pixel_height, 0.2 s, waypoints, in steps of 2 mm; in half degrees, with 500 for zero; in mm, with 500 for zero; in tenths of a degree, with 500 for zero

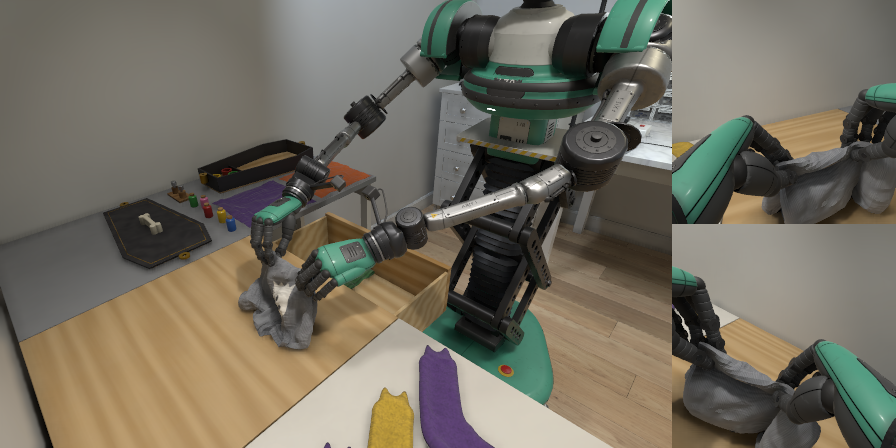R -151 457 659, -13 88 -45, -66 -42 -63, 0, tips 16 41 123, 20 56 126, 5 54 124, -13 49 122, -28 51 109. L -80 453 582, -65 74 18, 65 42 63, 3, tips 15 -36 126, 21 -53 127, 4 -54 126, -12 -47 122, -27 -48 110. Base. Camera 1330, -2 50 87, 100 5 0

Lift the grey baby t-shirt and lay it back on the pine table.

R282260429498500502500t501515494i500487495m499497499r500501500l500500500 L313280431500500500497t502473489i499516494m501509496r500499499l500500500 B500500500
